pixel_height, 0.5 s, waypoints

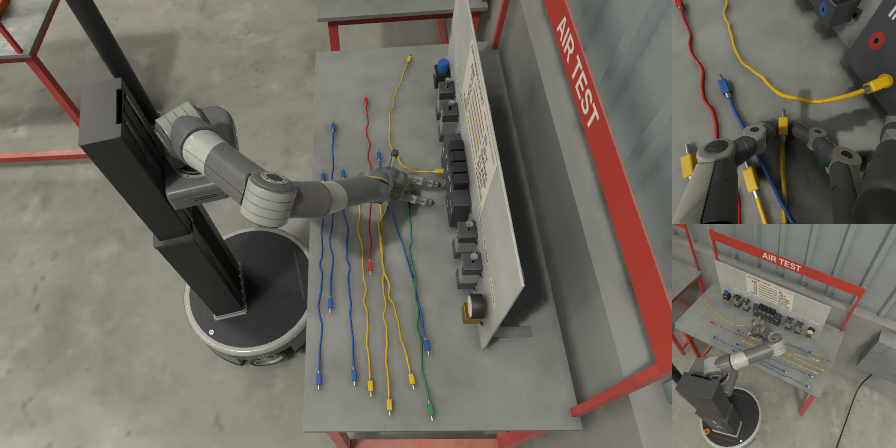R 88 1343 921, 29 76 59, 89 1 -45, 21, tips 0 -23 176, 30 125 157, 0 21 178, -30 125 157. Base. Camera 1368, -7 87 49, 100 8 0

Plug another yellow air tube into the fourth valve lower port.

R397180020500499500491t500504500m500495500r500500500 B500500500
